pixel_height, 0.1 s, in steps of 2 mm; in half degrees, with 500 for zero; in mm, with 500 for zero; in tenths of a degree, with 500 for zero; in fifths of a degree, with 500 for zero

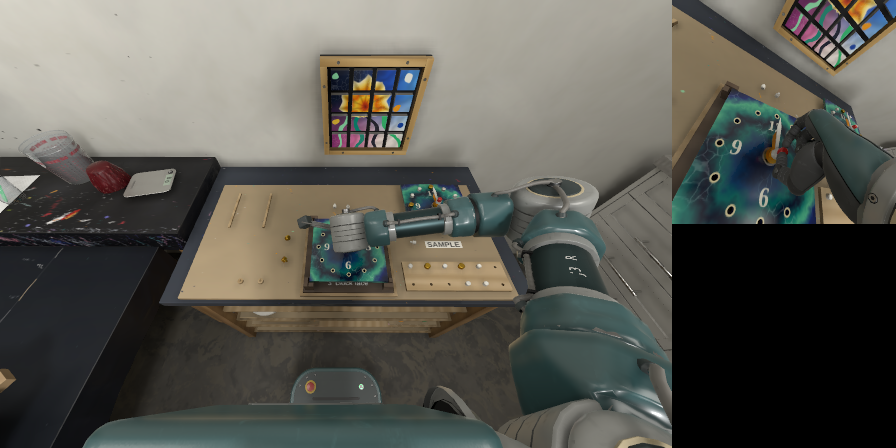R 36 559 348, 0 100 0, 26 1 97, 3, tips 19 34 107, 18 57 108, 7 45 63, -10 43 55, -22 42 50. Base. Head 0 54. Camera 1455, 0 81 59, 100 0 0

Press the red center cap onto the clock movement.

R348239447500500500498t500509495i502491495m500500500r500500500l501500500 B500500500
